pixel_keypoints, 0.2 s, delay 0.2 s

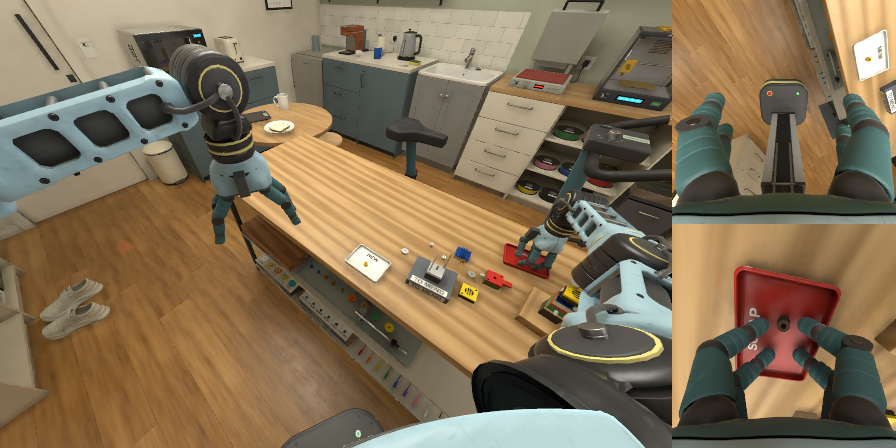R 595 110 715, 0 70 71, -32 68 -66, 27, tips 18 -22 131, 19 21 131, -19 17 130, -19 -18 130. L -143 -6 418, 0 70 71, 94 -25 25, 112, tips 19 66 131, 19 -66 131, -19 -66 131, -19 66 131. Base. Camera 607, 0 -70 -71

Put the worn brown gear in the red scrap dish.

R719504475692540468693549487t500510498i500486496m500488496r500512496 L401406500 B500500500
